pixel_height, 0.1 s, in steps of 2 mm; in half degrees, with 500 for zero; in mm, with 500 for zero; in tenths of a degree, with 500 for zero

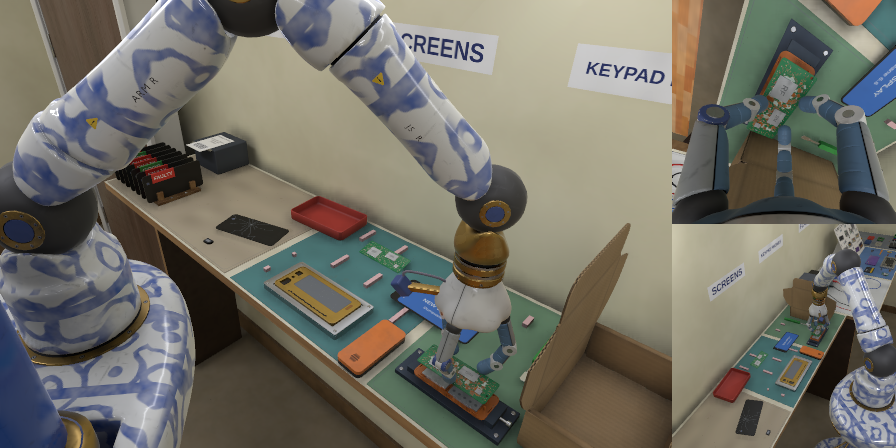R 169 481 433, 1 100 -1, 71 0 70, 40, tips 0 -29 147, 23 14 147, -24 14 147. Base. Camera 1360, -1 51 86, 100 1 0

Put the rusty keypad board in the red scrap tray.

R458339452500500495485t500503500i498498499m502498499 B500500500
